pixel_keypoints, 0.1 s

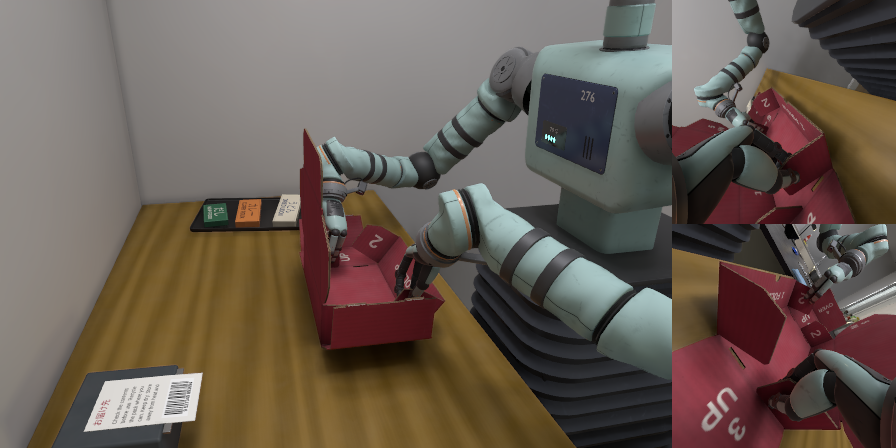R -12 66 967, -20 91 35, 20 39 -90, 0, tips 14 33 104, 18 42 105, 3 43 105. L 113 115 745, -25 90 34, 19 40 -90, 0, tips 14 -34 105, 21 -43 106, 3 -45 105. Base. Camera 481, 0 -91 -40

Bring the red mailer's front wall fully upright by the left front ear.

R505467501492546501494553501t506527486i497478488m501496498 L584515503563625500558611505t501484494i496512495m500504498 B500500500
